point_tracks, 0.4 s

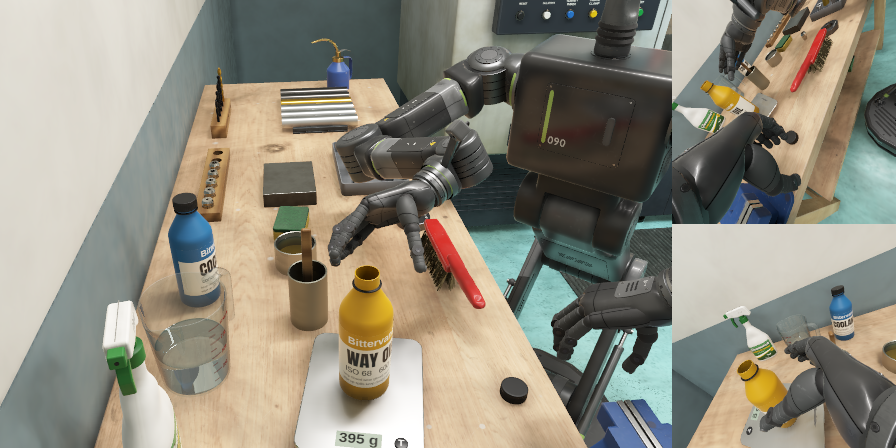R 57 48 773, -19 87 -46, -98 -13 15, 96, tips 16 -12 123, 21 106 124, 4 106 126, -12 107 121, -28 103 103. L 340 165 723, 1 85 53, 84 28 -46, 56, tips 15 -11 124, 21 -82 126, 3 -82 125, -12 -82 121, -28 -85 109. Camera 642, -1 -85 -53
0: (388.8, 184.8, 0.828)
1: (418.3, 263.5, 0.764)
2: (335.1, 251.5, 0.782)
3: (0.016, -0.012, 0.123)
4: (0.021, 0.106, 0.124)
5: (0.004, 0.106, 0.126)
6: (-0.012, 0.107, 0.121)
7: (-0.028, 0.103, 0.103)
10: (623.4, 276.8, 0.659)
11: (630.6, 362.5, 0.705)
12: (568.2, 339.4, 0.740)
13: (0.015, -0.011, 0.124)
14: (0.021, -0.082, 0.126)
15: (0.003, -0.082, 0.125)
16: (-0.012, -0.082, 0.121)
17: (-0.028, -0.085, 0.109)

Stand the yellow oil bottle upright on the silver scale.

0: (390.0, 172.1, 0.827)
1: (419.6, 249.8, 0.763)
2: (336.2, 238.1, 0.780)
7: (-0.028, 0.105, 0.103)
10: (623.5, 276.5, 0.659)
11: (630.7, 362.3, 0.705)
12: (568.2, 339.2, 0.741)
15: (0.003, -0.083, 0.125)
17: (-0.027, -0.085, 0.109)
